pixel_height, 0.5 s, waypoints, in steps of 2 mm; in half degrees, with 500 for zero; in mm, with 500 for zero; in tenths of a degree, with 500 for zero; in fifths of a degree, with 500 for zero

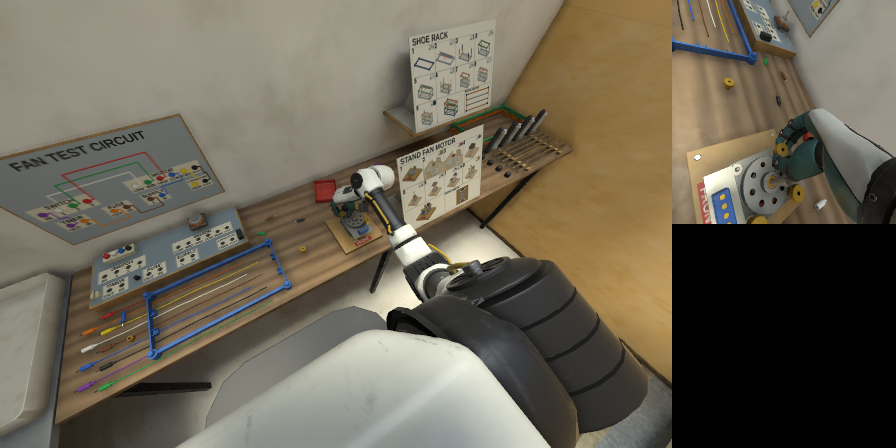R 26 663 512, 2 100 0, -95 1 32, 13, tips 17 34 123, 23 62 125, 5 61 124, -10 40 64, -21 39 58. Base. Head -29 55. Camera 1553, 0 82 57, 100 0 0

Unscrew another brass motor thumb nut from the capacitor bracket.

R342212446499384501487t499520492i498488496m500488496r500500494l501501495 B500500500
